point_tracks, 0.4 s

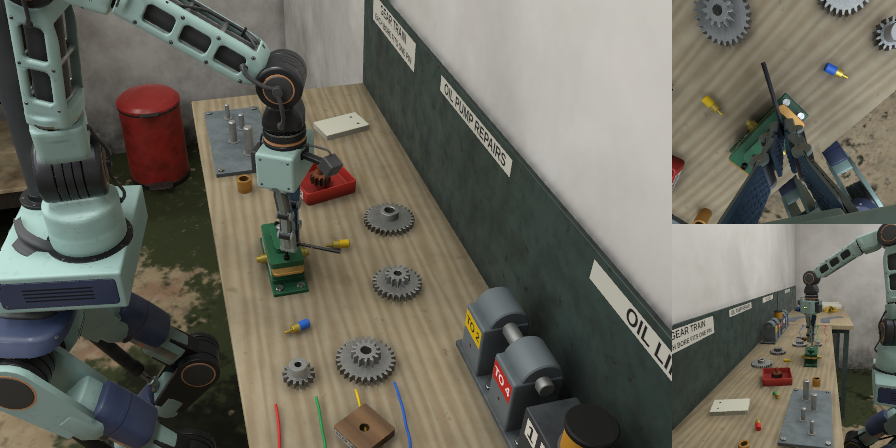R -74 23 1171, 0 80 60, -30 57 -77, 4. Base. Camera 814, 0 -80 -60
0: (285.9, 175.0, 1.099)
1: (291.7, 233.0, 1.180)
2: (286.6, 241.7, 1.161)
base: (0.000, 0.000, 0.000)

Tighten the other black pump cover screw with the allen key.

0: (285.5, 175.4, 1.098)
1: (291.7, 234.4, 1.177)
2: (285.8, 241.2, 1.163)
